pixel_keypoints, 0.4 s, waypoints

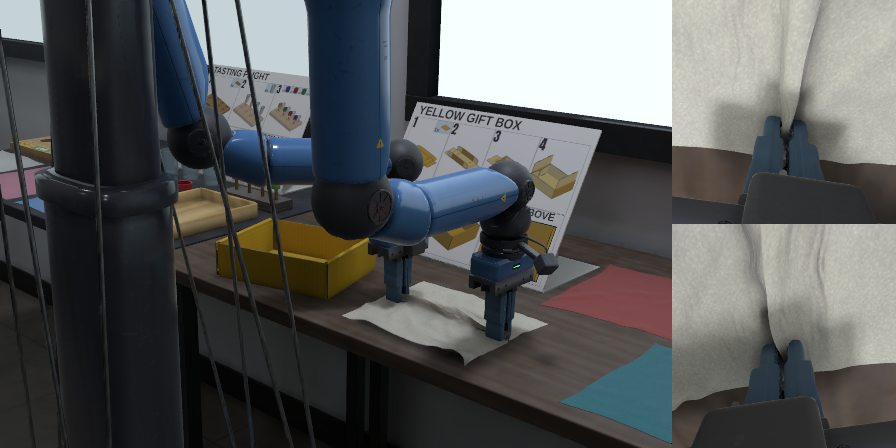R 245 159 1346, 0 96 29, 73 -20 65, 8. L 103 115 1491, 0 96 29, -74 20 -65, 8. Base. Camera 553, 1 -96 -29

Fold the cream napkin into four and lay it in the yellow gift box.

R666538498656653499666647497 L561492499555596500565592498
